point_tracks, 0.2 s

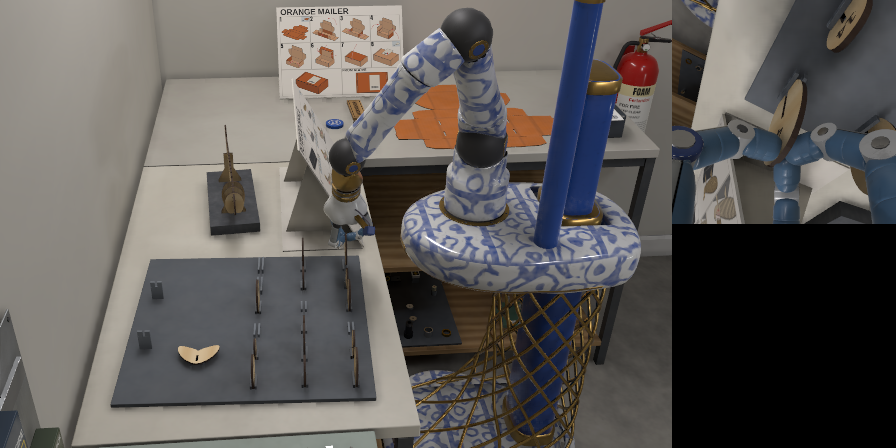R 18 35 1731, -2 67 74, -100 2 -4, 1, tips 0 -10 132, 6 5 131, -5 5 131. Base. Camera 1030, 1 -85 -53
0: (344.7, 201.5, 1.642)
1: (348.0, 238.7, 1.732)
2: (338.5, 238.9, 1.731)
3: (0.000, -0.010, 0.132)
4: (0.006, 0.005, 0.131)
5: (-0.005, 0.005, 0.131)
base: (0.000, 0.000, 0.000)

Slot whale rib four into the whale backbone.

0: (344.7, 190.5, 1.628)
1: (351.2, 228.4, 1.717)
2: (335.4, 228.7, 1.716)
3: (0.000, 0.009, 0.117)
4: (-0.016, -0.009, 0.106)
5: (0.017, -0.010, 0.105)
